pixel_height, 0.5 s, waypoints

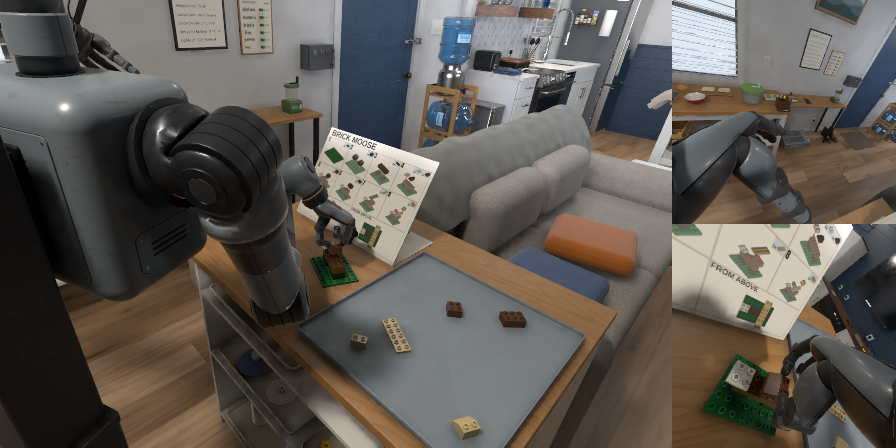R 19 539 855, -3 99 -16, 99 5 13, 14, tips 16 25 109, 26 66 110, 6 45 63, -14 43 56. L -488 150 989, 58 67 47, 66 -5 -75, 96, tips 17 13 122, 29 -106 123, 6 -107 125, -18 -107 121. Base. Camera 617, 2 48 88, 100 -4 0

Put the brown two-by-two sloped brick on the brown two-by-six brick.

R334249070502497499487t506524487i498479487m500500500r500500500 L125068467 B500500500
